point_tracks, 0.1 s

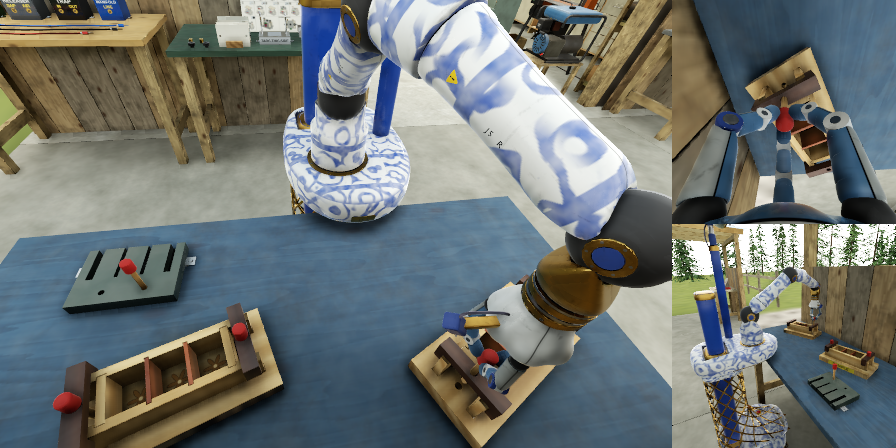R 209 184 410, -5 69 72, 43 -64 64, 15, tips 0 -14 146, 14 7 146, -15 8 146. Base. Camera 570, 4 -69 -72
0: (534.3, 316.6, 0.324)
1: (486.4, 369.4, 0.399)
2: (489.1, 346.1, 0.421)
3: (0.000, -0.014, 0.146)
4: (0.014, 0.007, 0.146)
5: (-0.015, 0.008, 0.146)
base: (0.000, 0.000, 0.000)

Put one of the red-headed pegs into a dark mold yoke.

0: (526.4, 324.0, 0.335)
1: (481.9, 369.0, 0.415)
2: (483.6, 355.5, 0.428)
3: (0.000, 0.000, 0.139)
4: (-0.005, -0.003, 0.135)
5: (0.003, -0.002, 0.135)
